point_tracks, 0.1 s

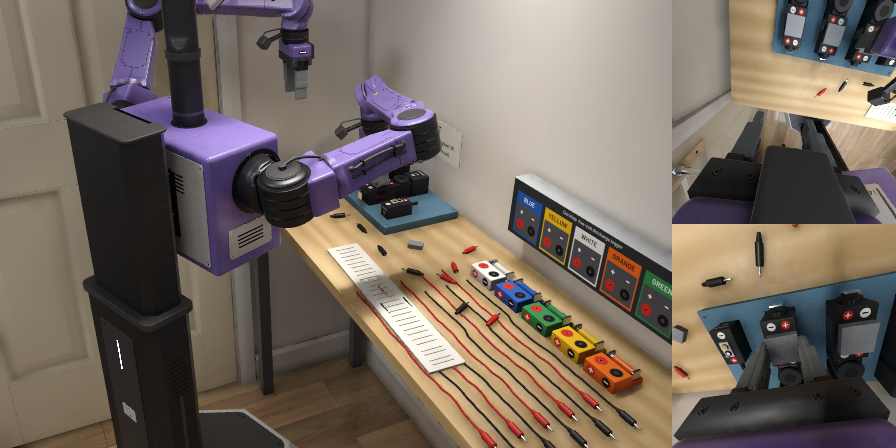R 107 -119 1770, 8 89 45, -43 -37 82, 40. L -101 -335 1767, -1 88 48, 44 44 -79, 55. Base. Camera 823, 1 -88 -48
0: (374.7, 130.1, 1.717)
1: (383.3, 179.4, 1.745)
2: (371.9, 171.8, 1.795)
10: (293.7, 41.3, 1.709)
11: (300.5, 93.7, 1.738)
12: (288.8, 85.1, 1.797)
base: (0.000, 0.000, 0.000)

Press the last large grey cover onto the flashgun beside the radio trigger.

0: (376.9, 130.8, 1.716)
1: (384.0, 179.5, 1.748)
2: (374.5, 173.1, 1.790)
10: (293.7, 41.3, 1.709)
11: (300.6, 93.7, 1.737)
12: (288.9, 85.0, 1.796)
